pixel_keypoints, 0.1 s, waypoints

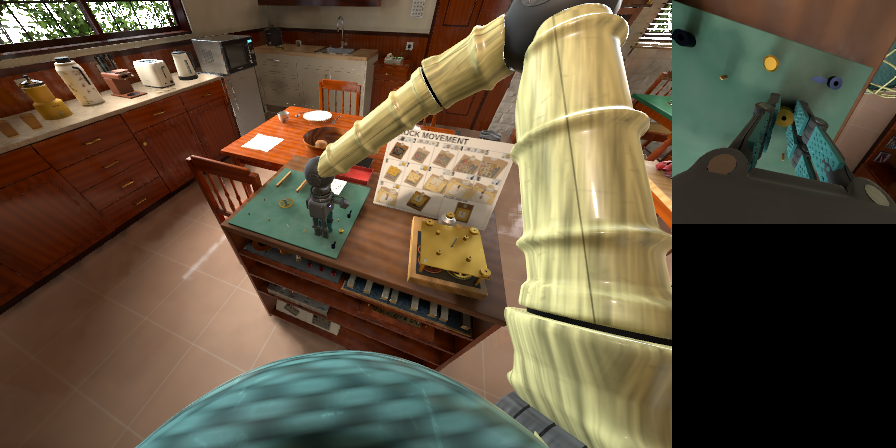R -44 20 784, 0 71 71, -39 65 -65, 20. Base. Camera 606, 0 -70 -71

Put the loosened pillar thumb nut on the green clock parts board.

R485469502490499508483516495 B500500500
